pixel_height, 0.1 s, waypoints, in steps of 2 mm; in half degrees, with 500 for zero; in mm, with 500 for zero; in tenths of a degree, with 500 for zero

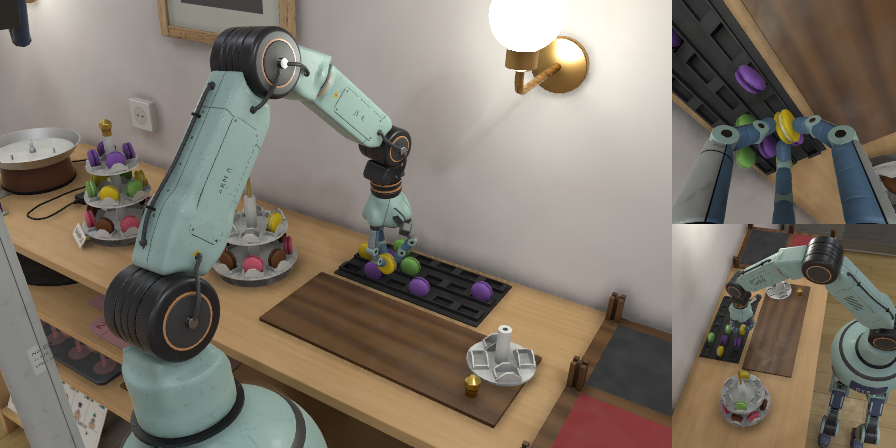R 97 722 1187, 5 100 6, -98 4 19, 22, tips 0 -18 147, 17 10 147, -17 9 146. Base. Camera 1656, -1 48 88, 100 1 0

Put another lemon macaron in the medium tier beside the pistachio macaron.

R353242482500497500486t500504498i494497497m504498498 B500500501
